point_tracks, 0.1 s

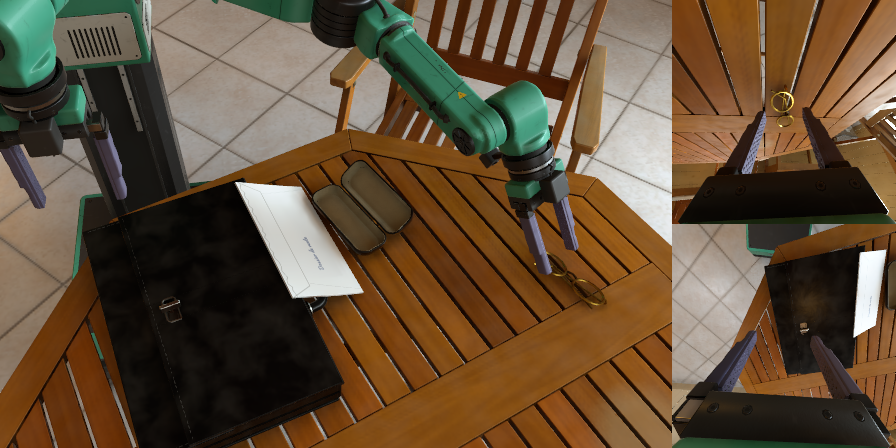R -296 -37 769, 0 62 78, 99 -12 10, 80. L 323 43 976, 37 84 38, 75 -52 42, 54. Camera 1556, 0 -63 -78
0: (42.4, 112.4, 0.675)
1: (32.8, 196.2, 0.764)
2: (122.1, 186.0, 0.774)
10: (535.0, 181.2, 0.930)
11: (571.3, 239.3, 0.991)
12: (540.5, 266.4, 0.961)

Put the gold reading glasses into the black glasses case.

0: (42.0, 112.5, 0.675)
1: (32.6, 196.3, 0.764)
2: (121.8, 186.1, 0.774)
10: (532.5, 188.9, 0.942)
11: (568.4, 245.8, 1.003)
12: (537.9, 272.7, 0.973)
